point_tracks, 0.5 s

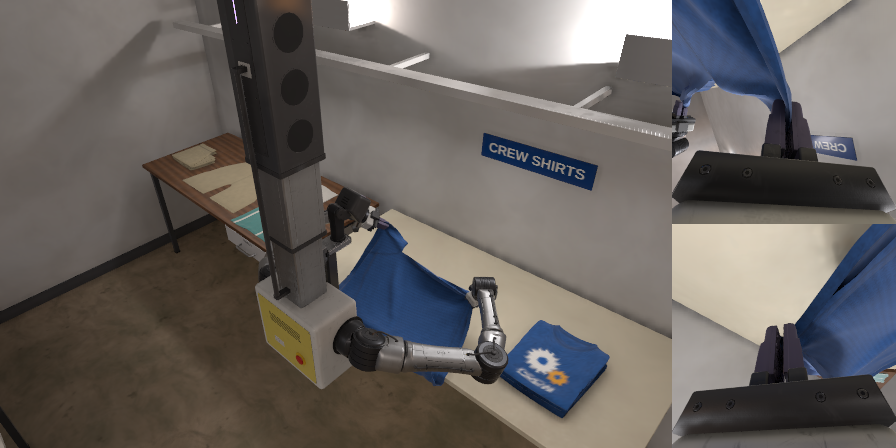R 549 303 1917, 11 45 89, -87 47 -13, 5. L 220 5 2218, 87 38 32, 18 -84 51, 4. Base. Camera 1529, -7 -83 -55
0: (480.6, 290.6, 1.810)
1: (478.5, 299.0, 1.918)
2: (473.2, 302.1, 1.915)
10: (361.0, 213.8, 2.180)
11: (384.0, 222.0, 2.224)
12: (383.3, 226.4, 2.211)
base: (0.000, 0.000, 0.000)

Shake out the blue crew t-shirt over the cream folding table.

0: (489.1, 282.5, 1.850)
1: (488.4, 289.6, 1.959)
2: (484.1, 292.2, 1.958)
10: (372.9, 209.1, 2.214)
11: (395.0, 215.3, 2.265)
12: (394.6, 220.3, 2.254)
